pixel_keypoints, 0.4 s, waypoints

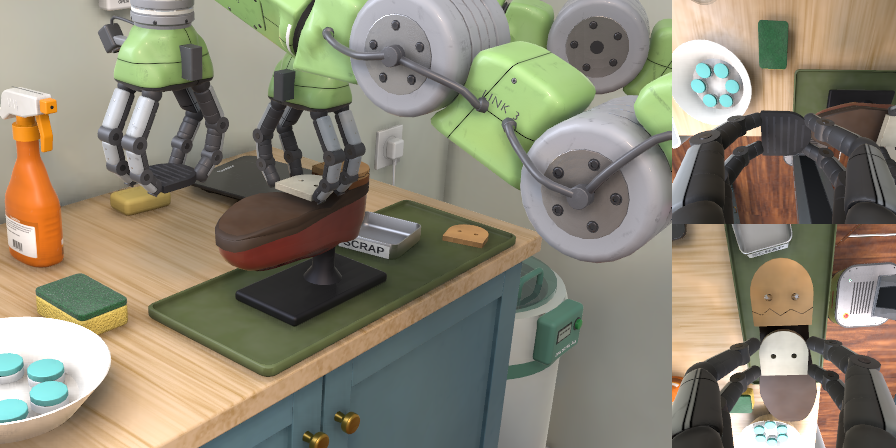R -33 -52 1102, -4 92 38, 76 28 -59, 51, tips 19 -34 147, 18 33 147, -18 36 147, -18 -36 147. L -172 -54 960, -5 92 38, 66 -26 71, 43, tips 20 29 145, 18 -30 146, -18 -30 146, -18 29 146. Base. Camera 530, 5 -92 -38

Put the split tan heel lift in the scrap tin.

R493257516460393520517421510t500491500i500510500m500508500r500492500 L328245500349412494312427505t498465484i505552469m505552470r505449471 B500500500
